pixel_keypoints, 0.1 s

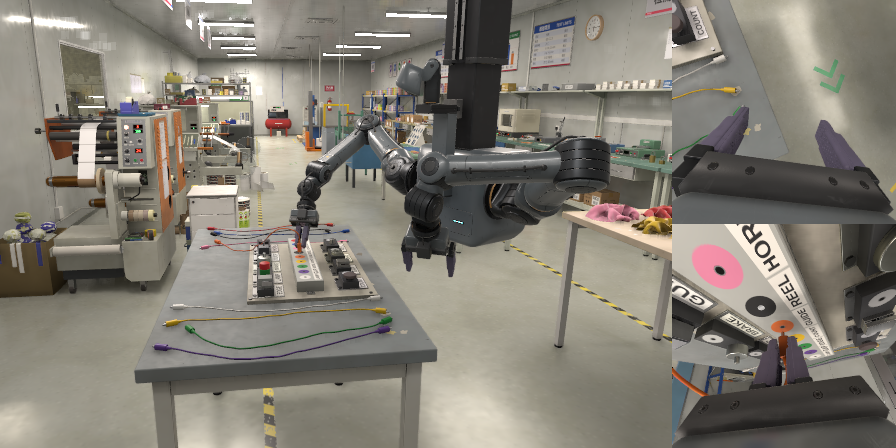R -124 69 1761, -12 91 -39, 98 5 -19, 13. L 234 108 1259, 19 73 66, 92 10 -37, 94. Base. Camera 1408, 1 -97 -24

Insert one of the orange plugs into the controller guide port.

R469482501461528500466529501 L589511500 B500500500
